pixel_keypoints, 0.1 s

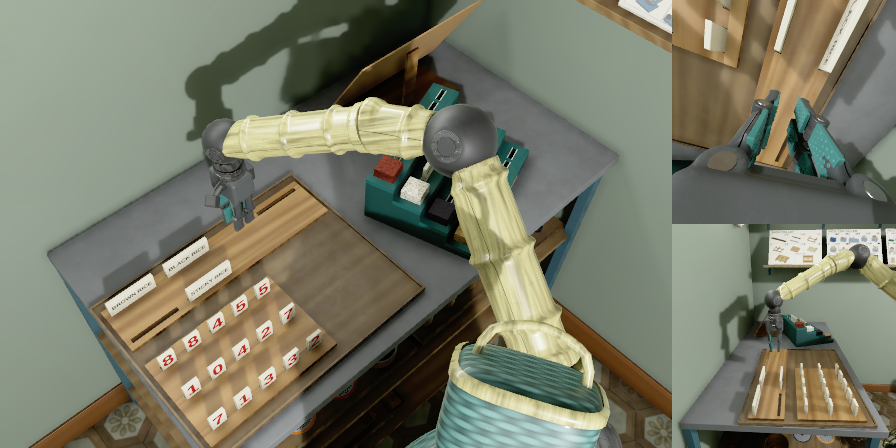R -213 -19 1529, 1 60 80, -72 -55 42, 22. Base. Camera 1337, 0 -60 -80

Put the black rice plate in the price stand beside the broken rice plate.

R378444499393504500380488500 B500500500
